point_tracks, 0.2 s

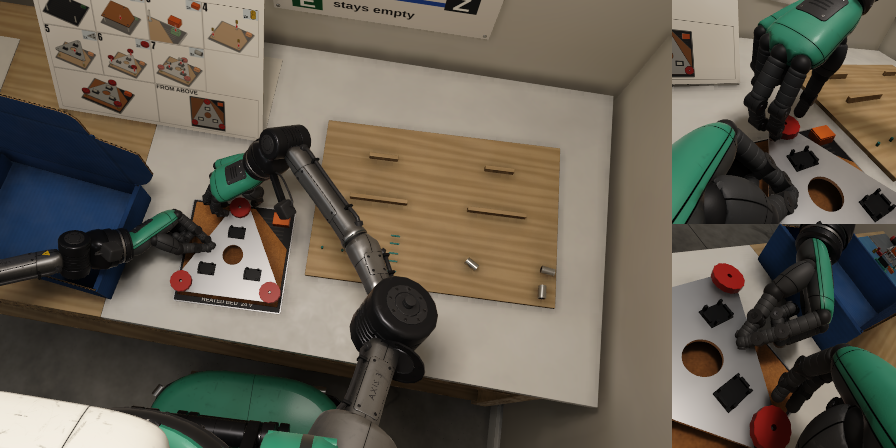R -177 -35 1155, 1 30 95, -98 18 -5, 41, tips 15 19 124, 24 75 126, 6 75 125, -10 40 66, -21 39 60. L -237 44 1145, 74 45 50, -35 89 -28, 0, tips 16 -50 122, 17 -56 127, 6 -45 63, -10 -43 56, -22 -42 51. Base. Camera 1146, 0 -31 -95
0: (227.1, 179.6, 1.041)
1: (254.8, 200.6, 1.157)
2: (221.7, 206.6, 1.154)
3: (0.015, 0.019, 0.124)
4: (0.024, 0.075, 0.126)
5: (0.006, 0.075, 0.125)
6: (-0.010, 0.040, 0.066)
7: (-0.021, 0.039, 0.060)
10: (145.4, 217.4, 1.086)
11: (202.2, 252.4, 1.142)
12: (206.7, 242.5, 1.148)
13: (0.016, -0.050, 0.122)
14: (0.017, -0.056, 0.127)
15: (0.006, -0.045, 0.063)
16: (-0.010, -0.043, 0.056)
17: (-0.022, -0.042, 0.051)
base: (0.000, 0.000, 0.000)

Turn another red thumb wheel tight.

0: (227.2, 180.7, 1.048)
1: (251.2, 197.7, 1.166)
2: (225.3, 212.2, 1.158)
3: (0.015, 0.024, 0.124)
4: (0.023, 0.069, 0.126)
5: (0.006, 0.070, 0.125)
10: (146.5, 219.8, 1.095)
11: (202.1, 254.8, 1.153)
12: (206.6, 245.0, 1.159)
13: (0.021, -0.084, 0.100)
14: (0.026, -0.009, 0.096)
15: (0.006, -0.045, 0.062)
16: (-0.010, -0.043, 0.055)
